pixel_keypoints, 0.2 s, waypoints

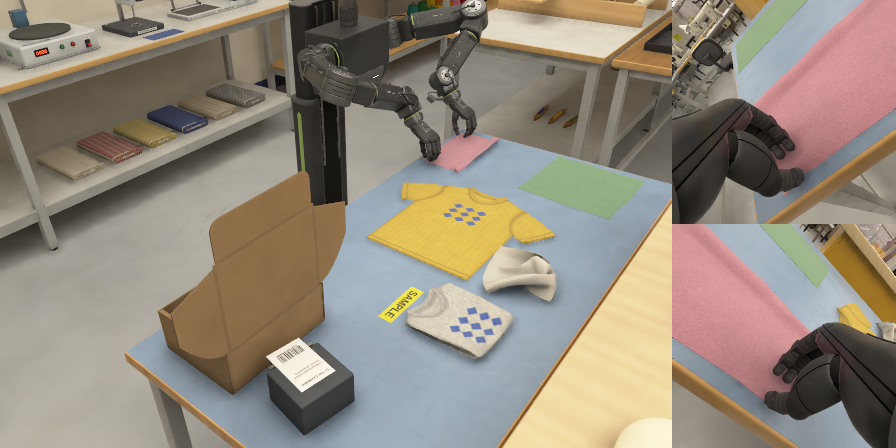R 304 -221 1911, 6 84 53, 76 30 -57, 18, tips 12 24 104, 18 54 106, 3 54 105, -10 55 102, -24 57 92. L 438 -314 2044, 6 84 54, -76 -31 57, 18, tips 13 -23 104, 18 -54 105, 3 -54 105, -10 -55 102, -23 -57 92. Base. Camera 882, -4 -84 -55

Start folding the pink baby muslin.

R594347500589397499596400502t500504500i500494500m500495500r500495500l501495500 L627316500622364497627366502t500496500i500503500m500503500r500505500l500505500 B500500500
